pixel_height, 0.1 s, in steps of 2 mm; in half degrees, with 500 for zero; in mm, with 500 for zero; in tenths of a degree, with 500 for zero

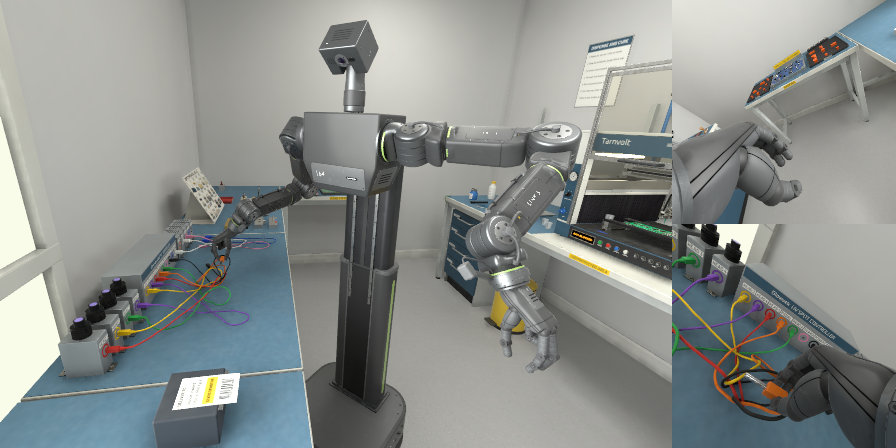R -404 503 1105, 1 100 -9, -100 0 -6, 9, tips 12 29 105, 20 50 106, 6 51 105, -8 35 47, -18 35 43. L 319 362 440, -7 100 -5, -60 0 80, 26, tips 13 -20 104, 20 -59 106, 5 -59 105, -8 -34 56, -18 -33 50. Base. Camera 1394, 1 31 95, 100 -4 0

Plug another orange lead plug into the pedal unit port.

R218253445500526501491t503522491i498489496m499491496r500500500l501499501 L519356516
